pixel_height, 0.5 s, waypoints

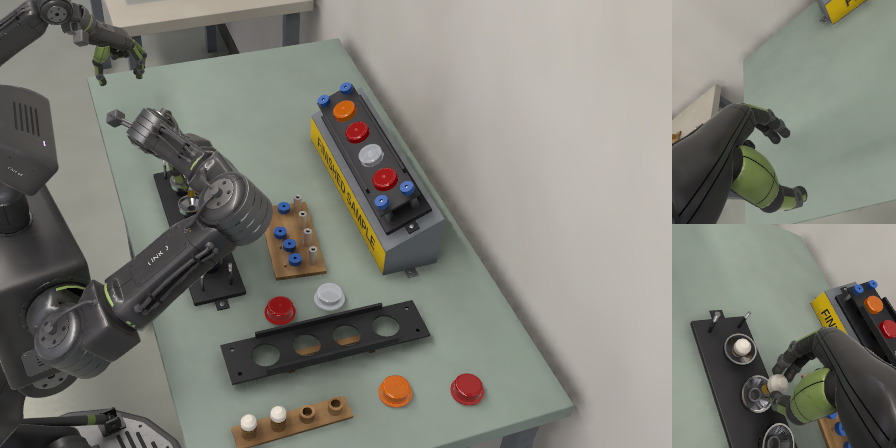R -232 1153 1297, 1 100 0, 51 0 86, 17, tips 14 31 124, 24 63 125, 6 63 125, -10 43 56, -22 42 51. L -416 1128 1601, 0 100 1, -88 1 -47, 62, tips 15 -8 124, 24 -85 125, 7 -85 125, -10 -40 66, -21 -39 60. Base. Camera 1261, 3 70 72, 100 -5 0

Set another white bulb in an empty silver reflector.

R189184095500500500485t501514496i499493498m500493497r500500500l500500500 L119075133500500500501t500500500i500500500m500499500l500500499 B500500500
